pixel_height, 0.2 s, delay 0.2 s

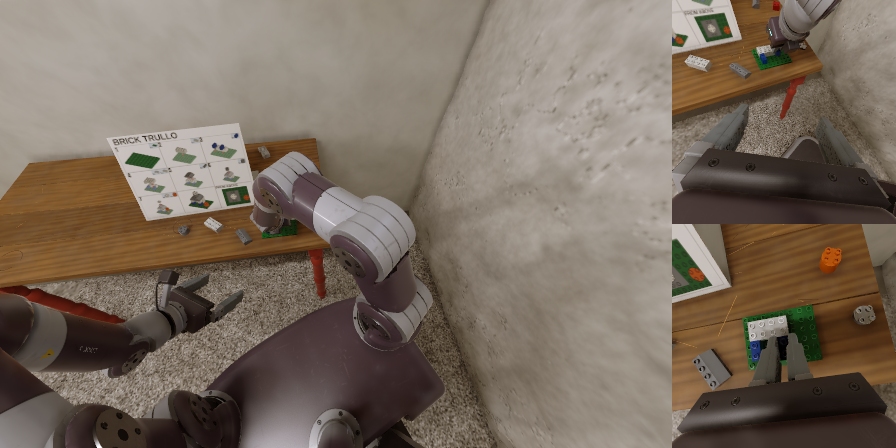R -200 727 496, -7 85 52, 99 0 13, 14. L -283 597 207, 30 66 68, 91 0 -41, 94. Base. Camera 784, 0 83 56, 100 0 0

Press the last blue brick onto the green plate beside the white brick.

R279223034500500501486 L220288187
